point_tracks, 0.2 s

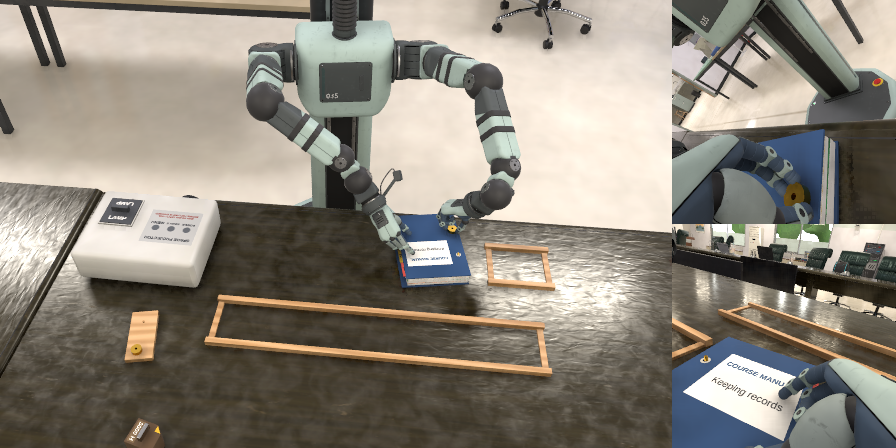R 183 45 1549, 64 52 56, 5 70 -71, 35, tips 16 7 105, 14 73 106, 5 37 62, -8 34 54. L 299 9 1577, 1 72 70, 77 45 -46, 16, tips 13 -25 104, 20 -53 105, 5 -54 105, -8 -35 48. Base. Camera 1170, 0 -71 -71
0: (379.0, 215.6, 1.482)
1: (406.3, 233.1, 1.568)
2: (409.4, 248.9, 1.529)
3: (0.016, 0.007, 0.105)
4: (0.014, 0.073, 0.106)
5: (0.005, 0.037, 0.062)
6: (-0.008, 0.034, 0.054)
10: (458.1, 191.3, 1.493)
11: (457.9, 229.8, 1.569)
12: (445.9, 223.5, 1.585)
13: (0.013, -0.025, 0.104)
14: (0.020, -0.053, 0.105)
15: (0.005, -0.054, 0.105)
16: (-0.008, -0.035, 0.048)
base: (0.000, 0.000, 0.000)

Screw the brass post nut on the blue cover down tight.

0: (379.2, 218.0, 1.489)
1: (405.8, 234.5, 1.578)
2: (409.1, 251.4, 1.537)
3: (0.012, 0.004, 0.104)
4: (0.012, 0.074, 0.106)
6: (-0.008, 0.034, 0.053)
10: (458.2, 191.7, 1.493)
11: (453.7, 229.4, 1.571)
12: (449.5, 224.0, 1.585)
13: (0.013, -0.040, 0.100)
14: (0.019, -0.047, 0.103)
15: (0.005, -0.047, 0.102)
